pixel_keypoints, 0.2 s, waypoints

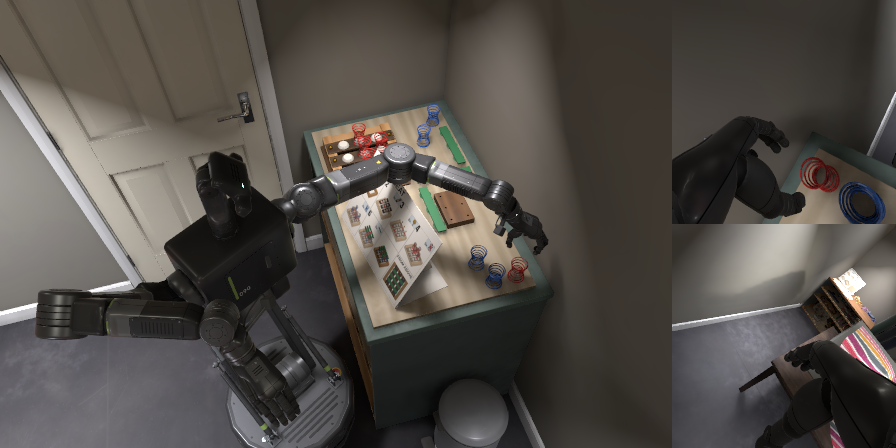R -125 354 1193, 8 60 79, 68 55 -48, 96, tips 15 -12 123, 21 106 124, 4 106 125, -13 107 122, -28 104 102. L 566 70 1717, 7 60 79, -96 -18 23, 61, tips 15 -9 124, 23 -85 125, 6 -85 125, -10 -41 66, -21 -39 60. Base. Camera 1607, -8 -61 -79

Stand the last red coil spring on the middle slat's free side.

R430706503423713503458770502 L692493503672526502697533504i500500500m500500500r500500499l500500500 B489509503
